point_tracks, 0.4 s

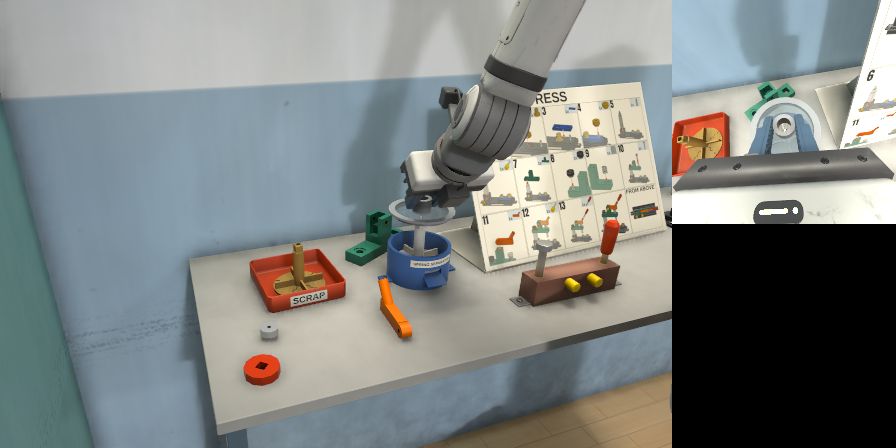R 133 -38 767, -18 34 92, 97 -10 22, 28. Camera 408, 0 -91 -40
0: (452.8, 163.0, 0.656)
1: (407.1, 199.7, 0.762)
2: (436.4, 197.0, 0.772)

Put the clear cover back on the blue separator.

0: (452.6, 170.5, 0.659)
1: (408.7, 205.8, 0.765)
2: (434.4, 203.4, 0.775)
